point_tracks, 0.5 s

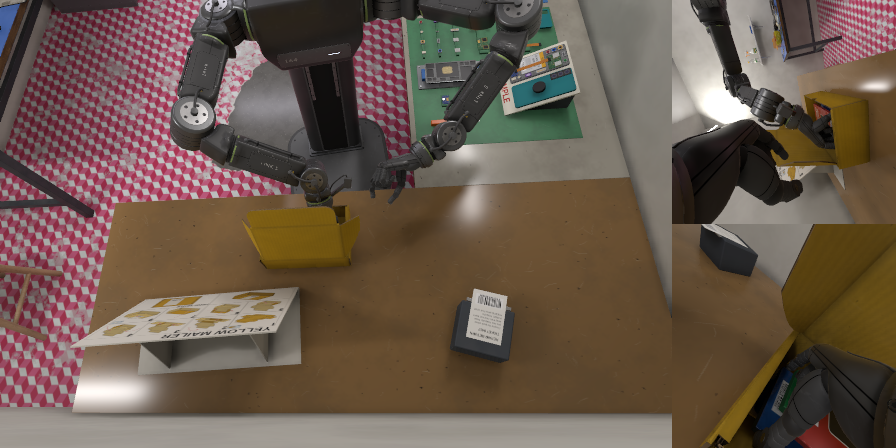R 3 38 1136, 22 37 90, 7 92 -39, 55, tips 13 -8 102, 13 82 106, 5 37 54, -9 34 48, -19 34 44. L 109 -65 1003, -30 94 15, 95 31 -2, 18, tips 13 -18 104, 13 -61 105, 5 -36 62, -9 -34 55, -18 -33 49. Base. Camera 1089, -11 -37 -92
0: (325.1, 220.2, 1.028)
1: (335.1, 224.3, 1.151)
2: (337.1, 250.5, 1.121)
3: (0.013, -0.008, 0.102)
4: (0.013, 0.082, 0.106)
5: (0.005, 0.037, 0.054)
6: (-0.009, 0.034, 0.048)
7: (-0.019, 0.034, 0.044)
10: (398.0, 146.2, 0.985)
11: (388.9, 198.0, 1.003)
12: (373.6, 193.0, 1.004)
13: (0.013, -0.018, 0.104)
14: (0.013, -0.061, 0.105)
15: (0.005, -0.036, 0.062)
16: (-0.009, -0.034, 0.055)
17: (-0.018, -0.033, 0.049)
base: (0.000, 0.000, 0.000)

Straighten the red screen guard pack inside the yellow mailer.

0: (323.0, 216.1, 1.000)
1: (333.6, 223.1, 1.120)
2: (335.3, 244.6, 1.097)
3: (0.014, -0.005, 0.102)
4: (0.013, 0.074, 0.107)
6: (-0.008, 0.034, 0.049)
7: (-0.018, 0.034, 0.044)
10: (398.0, 146.2, 0.985)
11: (389.1, 198.1, 1.003)
12: (373.6, 193.1, 1.004)
13: (0.012, -0.018, 0.104)
14: (0.013, -0.060, 0.105)
15: (0.005, -0.037, 0.062)
17: (-0.018, -0.033, 0.050)
